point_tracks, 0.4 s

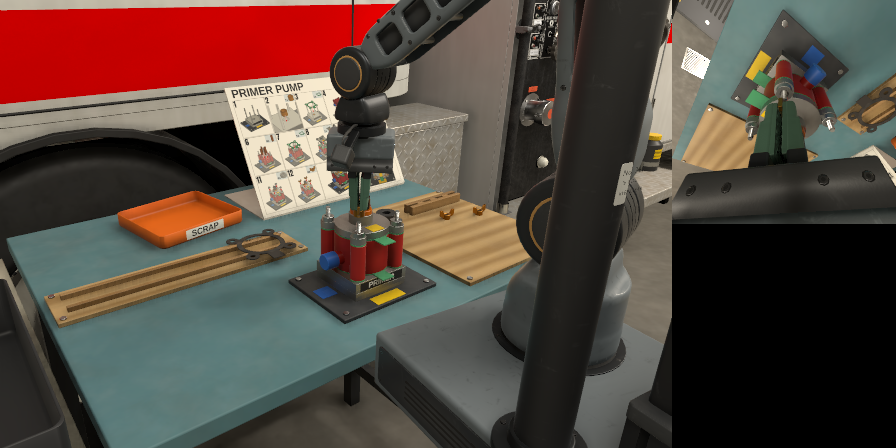R 36 -38 843, -1 92 40, -99 -5 9, 3. Base. Camera 466, 1 -92 -39
0: (360.9, 119.1, 0.795)
1: (366.1, 198.2, 0.842)
2: (350.9, 197.4, 0.844)
base: (0.000, 0.000, 0.000)

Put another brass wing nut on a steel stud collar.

0: (360.5, 125.3, 0.798)
1: (364.8, 203.6, 0.845)
2: (351.6, 203.0, 0.847)
